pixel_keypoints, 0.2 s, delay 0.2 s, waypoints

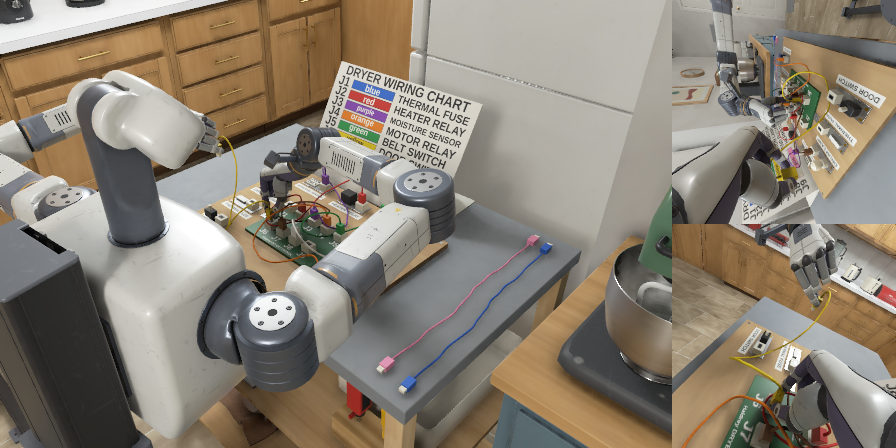R -145 -31 1321, -17 88 45, -66 -44 61, 4, tips 15 32 125, 16 58 126, 6 45 63, -10 43 56, -22 42 51. L -283 -179 1380, 55 21 81, -71 -40 58, 4, tips 16 -34 124, 16 -61 126, 7 -45 65, -10 -43 58, -21 -41 53. Base. Camera 789, -2 -82 -57

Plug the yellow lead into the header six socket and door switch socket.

R441409504437484505433480502t501520494i503481492m500499501r500499500l500500500 L341358500377382498382386501t500495499i501506499m500500499r500500499l500500500 B500501500
